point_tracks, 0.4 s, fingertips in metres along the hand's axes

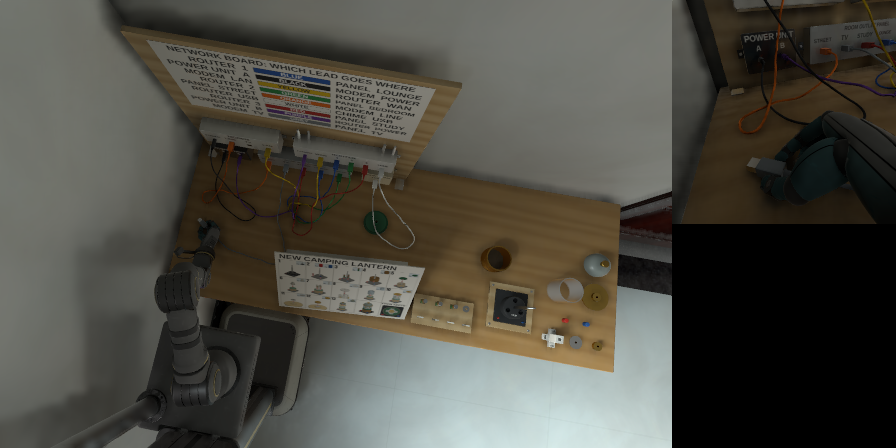R -453 5 1364, -53 -43 73, 73 -67 14, 9, tips 13 23 104, 13 54 105, 6 36 62. Base. Camera 1356, 1 -19 -98
0: (214.5, 240.6, 1.276)
1: (200.7, 227.3, 1.362)
2: (207.3, 221.7, 1.366)
3 thumb: (0.013, 0.023, 0.104)
4 index: (0.013, 0.054, 0.105)
5 middle: (0.006, 0.036, 0.062)
base: (0.000, 0.000, 0.000)

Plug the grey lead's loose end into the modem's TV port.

0: (214.6, 240.6, 1.276)
1: (201.3, 226.9, 1.363)
2: (207.0, 222.1, 1.366)
3 thumb: (0.013, 0.026, 0.104)
4 index: (0.014, 0.049, 0.105)
